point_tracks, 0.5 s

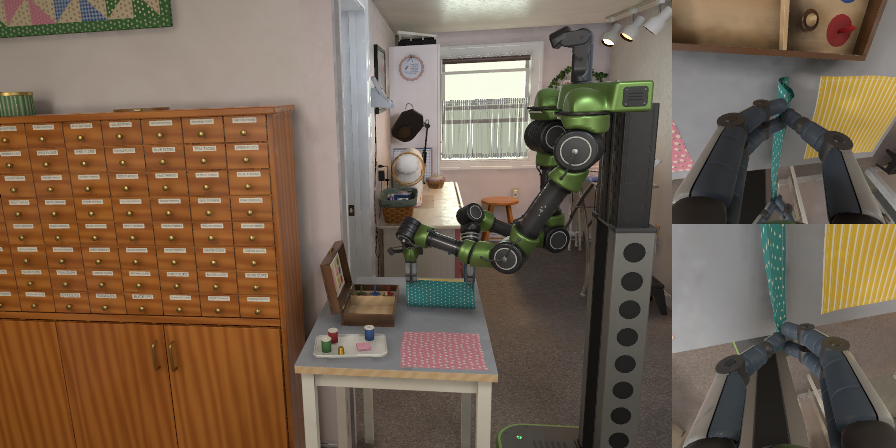R 482 201 1997, 8 92 38, 19 -39 90, 0, tips 0 -7 146, 12 6 147, -12 6 146. L 279 201 2036, 7 92 38, 19 -39 90, 0, tips 0 6 145, 12 -5 146, -12 -5 146. Base. Camera 1595, -4 -97 -23
0: (469.1, 248.7, 1.952)
1: (468.7, 280.1, 1.988)
2: (468.6, 277.4, 2.006)
3: (0.000, -0.007, 0.146)
4: (0.012, 0.006, 0.147)
5: (-0.012, 0.006, 0.146)
10: (410.1, 248.2, 1.990)
11: (411.0, 276.3, 2.045)
12: (410.7, 278.9, 2.027)
13: (0.000, 0.006, 0.145)
14: (0.012, -0.005, 0.146)
15: (-0.012, -0.005, 0.146)
base: (0.000, 0.000, 0.000)

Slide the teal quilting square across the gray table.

0: (470.4, 283.8, 1.846)
1: (469.5, 308.2, 1.922)
2: (469.3, 303.5, 1.936)
3: (0.000, 0.009, 0.138)
4: (0.012, -0.008, 0.141)
5: (-0.012, -0.005, 0.141)
10: (407.4, 282.3, 1.886)
11: (409.2, 301.6, 1.975)
12: (408.9, 306.2, 1.961)
13: (0.000, -0.008, 0.138)
14: (0.012, 0.007, 0.141)
15: (-0.012, 0.006, 0.141)
